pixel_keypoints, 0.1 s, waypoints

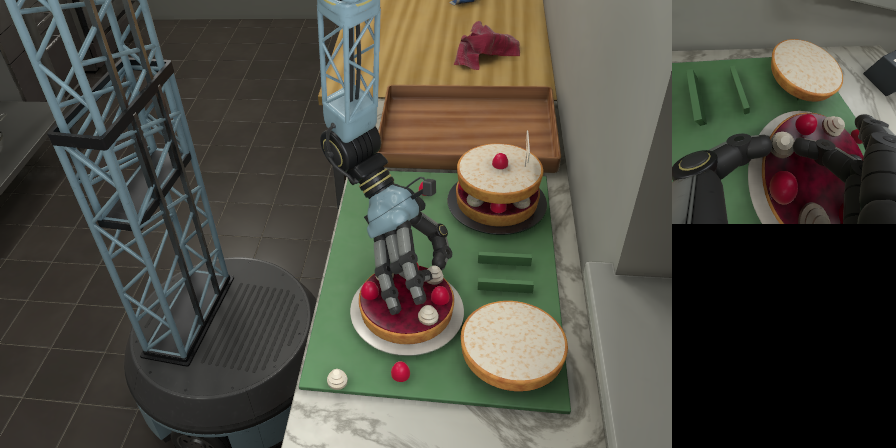R 175 88 1211, 54 84 2, -59 39 -71, 25, tips 0 -27 158, 30 100 174, 0 21 160, -30 100 174. Camera 955, -8 -74 -67

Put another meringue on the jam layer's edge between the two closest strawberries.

R560490501603564503589582499t500499500i500500500m500501500r500500500
